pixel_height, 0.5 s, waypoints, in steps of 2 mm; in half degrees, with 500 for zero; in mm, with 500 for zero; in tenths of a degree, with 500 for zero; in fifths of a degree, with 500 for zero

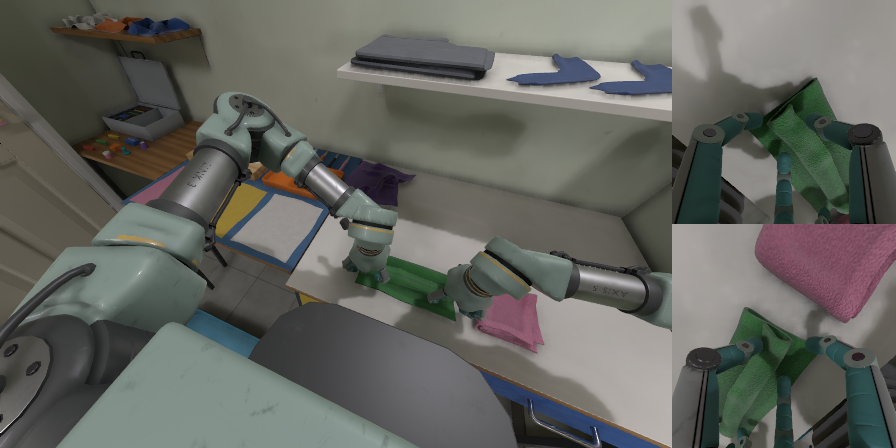R 280 526 232, 9 97 23, -39 25 -89, 56, tips 0 -36 146, 31 18 147, -31 18 146. L 86 527 318, 9 97 22, 39 -24 89, 56, tips 0 36 146, 32 -18 147, -31 -18 147. Base. Head 22 48. Camera 1320, 0 75 67, 100 0 0

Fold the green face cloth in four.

R452293400487499505528t500486500i512507500m488507500 L367263399487500506528t500514500i512493499m488493500 B500500500 E499500
